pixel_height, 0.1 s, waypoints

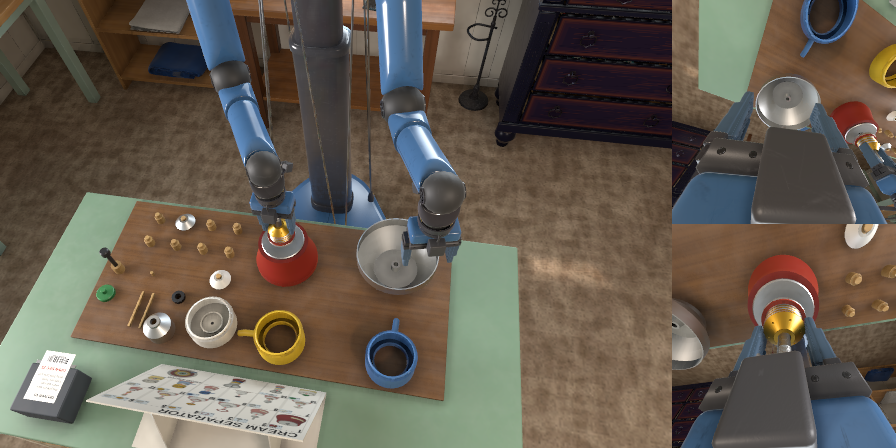R -182 1012 659, 0 100 1, -98 0 18, 57. L 158 907 506, 0 100 0, -100 0 -7, 83. Base. Camera 1197, -3 84 55, 100 4 0

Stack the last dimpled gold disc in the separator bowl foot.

R278225186500500500491 L426255290 B501500500
